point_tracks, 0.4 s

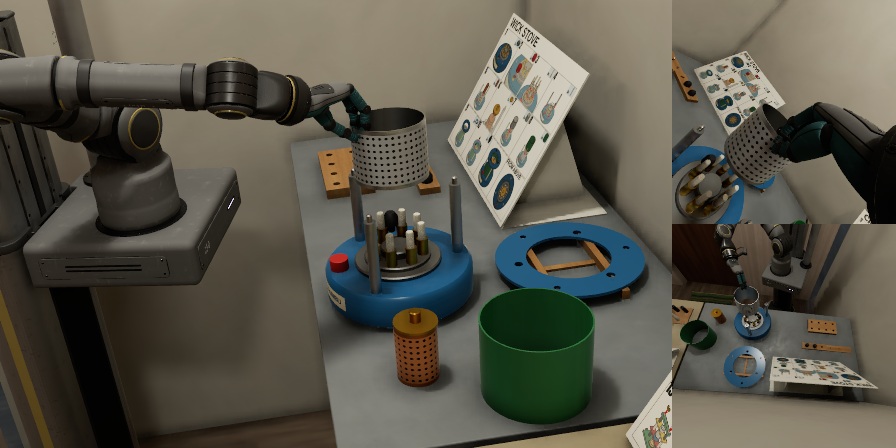R 26 -127 1209, 49 64 60, 68 -71 20, 0, tips 12 36 104, 20 46 105, 4 45 105. Base. Camera 734, -10 -88 -46
0: (310.8, 69.7, 1.137)
1: (348.7, 137.7, 1.207)
2: (358.2, 128.0, 1.211)
3: (0.012, 0.036, 0.104)
4: (0.020, 0.046, 0.105)
5: (0.004, 0.045, 0.105)
base: (0.000, 0.000, 0.000)

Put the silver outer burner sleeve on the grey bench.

0: (311.3, 58.9, 1.177)
1: (349.9, 126.2, 1.242)
2: (360.0, 117.2, 1.245)
3: (0.014, 0.051, 0.098)
4: (0.018, 0.037, 0.101)
5: (0.004, 0.034, 0.099)
